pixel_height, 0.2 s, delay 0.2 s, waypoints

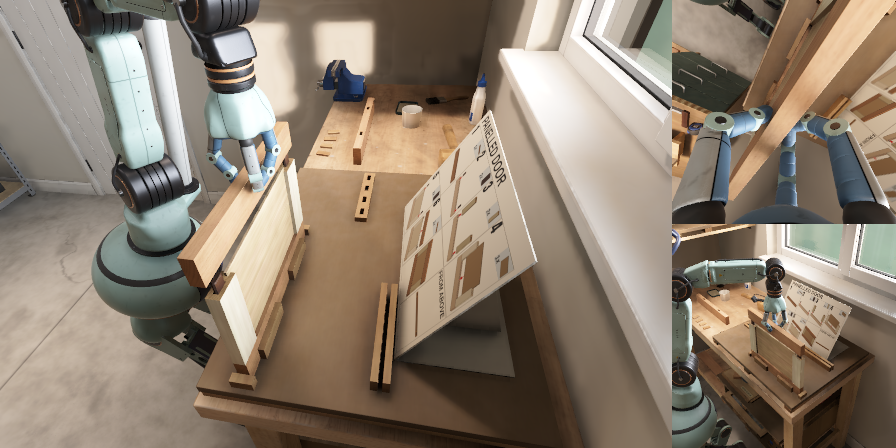R -146 314 474, -3 100 0, 98 3 -19, 14, tips 0 -22 146, 5 10 141, -6 10 141. Base. Camera 628, -3 65 76, 100 5 0

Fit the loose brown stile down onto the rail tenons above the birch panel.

R256182312502498501486t500529484i481482481m519483482 B500500500
